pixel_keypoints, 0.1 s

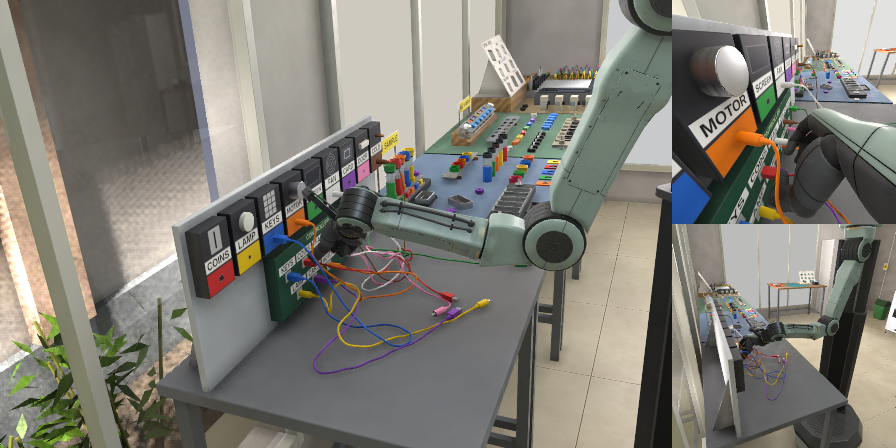R -33 66 1386, -51 64 57, 46 -36 81, 15, tips 22 32 128, 23 80 130, 8 52 90, -14 48 80. Base. Camera 1550, -8 -93 -36

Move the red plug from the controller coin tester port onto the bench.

R507494503475553501484541505t500500500i500500500m499500500r500500500 B500500500
